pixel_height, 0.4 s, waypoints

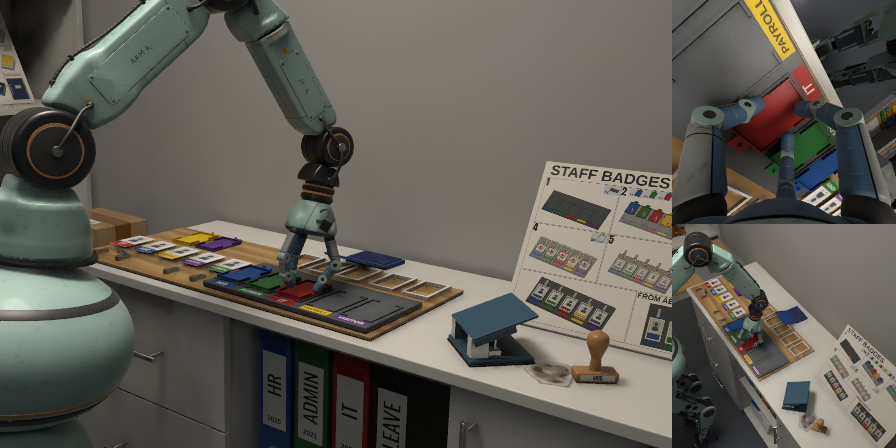R -57 434 1375, -18 96 -23, -96 -13 23, 44, tips 0 -34 147, 19 11 144, -27 21 146. Base. Camera 477, 0 23 97, 100 -2 0

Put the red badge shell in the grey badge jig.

R299281043500500500511t500496500i513508503m496499500
